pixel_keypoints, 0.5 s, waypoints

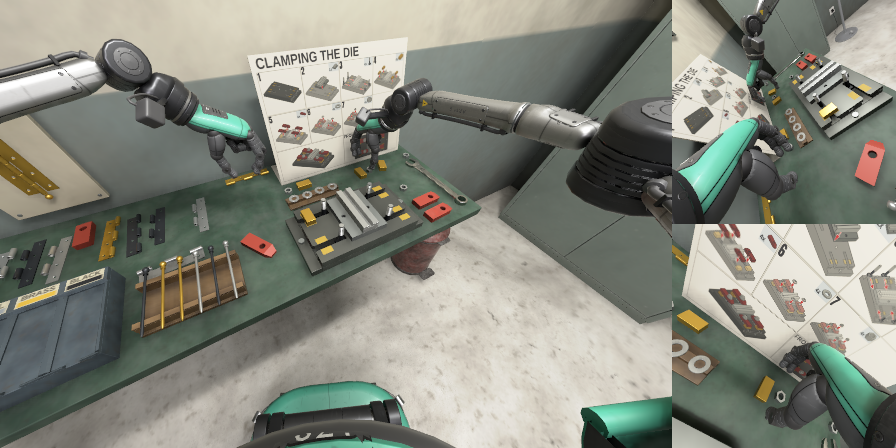R 82 -190 646, -2 65 76, -50 -67 56, 62, tips 15 8 124, 24 85 126, 6 85 125, -10 40 66, -21 39 59. L -196 -117 482, -1 64 77, -89 35 -31, 30, tips 15 -24 124, 24 -69 125, 6 -69 125, -10 -40 66, -21 -39 59. Base. Camera 427, 1 -65 -76

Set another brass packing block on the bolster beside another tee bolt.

R530350528531419530519402518t500507500i500492500m500492500r500500499l501500499 L394325498393417491431403511t500515500i500485500m500485500r500500500l500500500 B500500500
